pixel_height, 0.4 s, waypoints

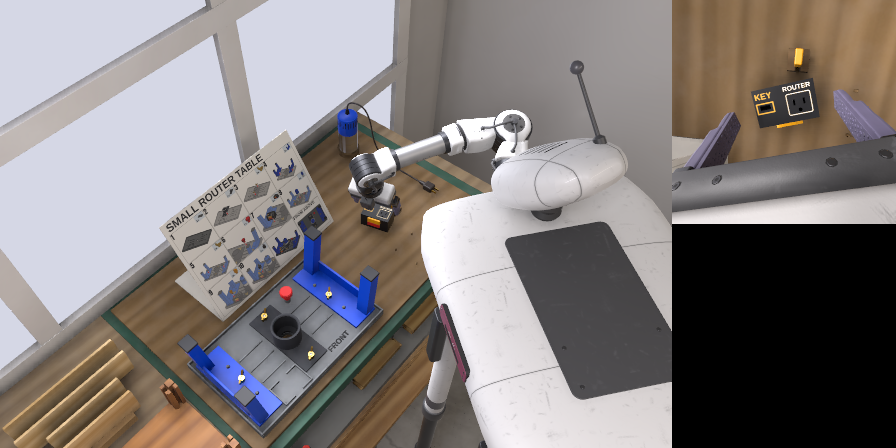R 61 1296 1100, 15 94 32, 91 0 -41, 105. Base. Camera 1392, -3 78 62, 100 4 0

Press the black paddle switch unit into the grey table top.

R377214042 B500500500
